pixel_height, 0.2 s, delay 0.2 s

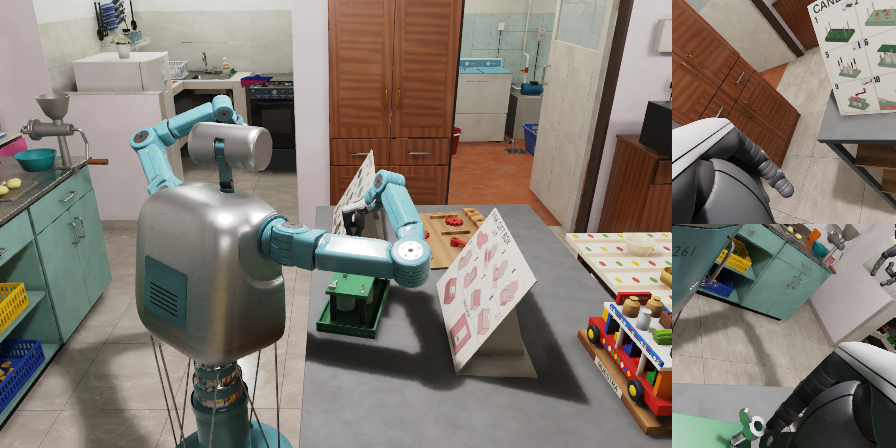R 47 684 1434, -4 100 2, -72 -4 69, 0, tips 15 38 124, 17 52 125, 6 45 64. L -305 571 1874, 0 100 0, -64 0 -77, 15, tips 15 -25 124, 15 -68 125, 6 -44 74. Base. Camera 854, 0 41 91, 100 1 0

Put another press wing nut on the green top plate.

R352237166500500501501t502510497i501490496m500500500 L252156283t500500500i500501500m500500500 B500500500
